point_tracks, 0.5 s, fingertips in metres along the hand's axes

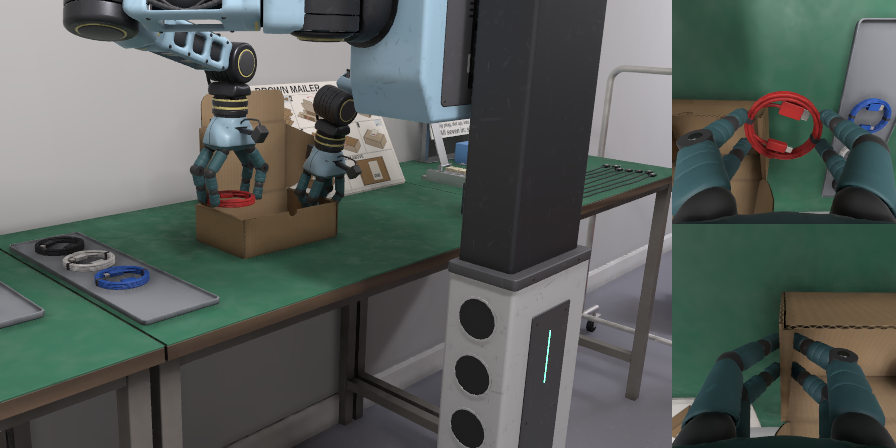R -38 -31 1495, -17 90 41, -71 17 -69, 3, tips 19 -8 130, 19 11 130, -19 11 131, -19 -9 130. L -182 -53 1253, -4 96 26, -71 16 -69, 73, tips 19 44 131, 19 -45 131, -19 -45 131, -19 43 131. Base. Camera 426, 3 -96 -27
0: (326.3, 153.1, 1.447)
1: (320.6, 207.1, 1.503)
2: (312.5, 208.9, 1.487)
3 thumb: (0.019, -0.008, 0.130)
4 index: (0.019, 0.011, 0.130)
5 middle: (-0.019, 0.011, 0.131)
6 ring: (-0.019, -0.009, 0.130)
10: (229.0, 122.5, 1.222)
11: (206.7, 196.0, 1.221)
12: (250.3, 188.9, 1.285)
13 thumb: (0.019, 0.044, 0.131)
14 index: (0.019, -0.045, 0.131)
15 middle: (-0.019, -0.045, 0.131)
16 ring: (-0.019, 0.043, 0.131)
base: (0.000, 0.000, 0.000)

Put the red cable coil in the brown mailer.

0: (326.6, 153.1, 1.447)
1: (320.3, 207.2, 1.503)
2: (313.3, 208.7, 1.489)
3 thumb: (0.019, 0.012, 0.119)
4 index: (0.019, -0.020, 0.111)
5 middle: (-0.019, -0.022, 0.109)
6 ring: (-0.019, 0.021, 0.110)
10: (261.7, 126.0, 1.341)
11: (244.8, 192.5, 1.347)
12: (277.0, 186.8, 1.401)
13 thumb: (0.018, 0.031, 0.131)
14 index: (0.019, -0.025, 0.130)
15 middle: (-0.019, -0.024, 0.130)
16 ring: (-0.019, 0.025, 0.130)
